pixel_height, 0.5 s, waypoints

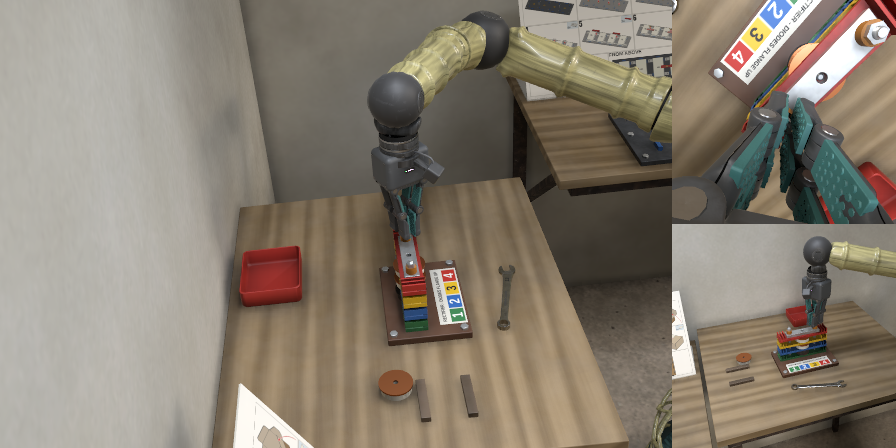R 30 807 1171, 0 100 -1, -88 -1 -47, 6. Camera 951, -6 56 83, 99 11 0

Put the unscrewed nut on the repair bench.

R403221146501380501494
